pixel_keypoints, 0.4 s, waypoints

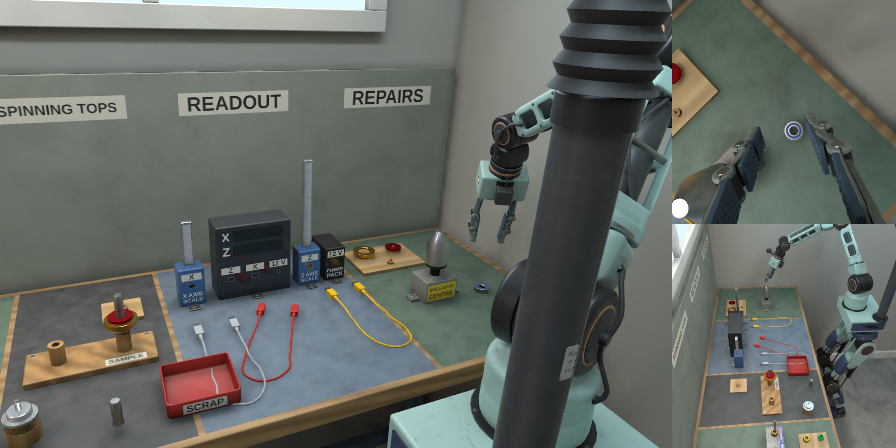R 346 19 1224, 1 72 70, 99 6 -8, 50. Base. Camera 621, 3 -92 -38

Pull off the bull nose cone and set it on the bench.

R639411466606473466650476470 B500500500
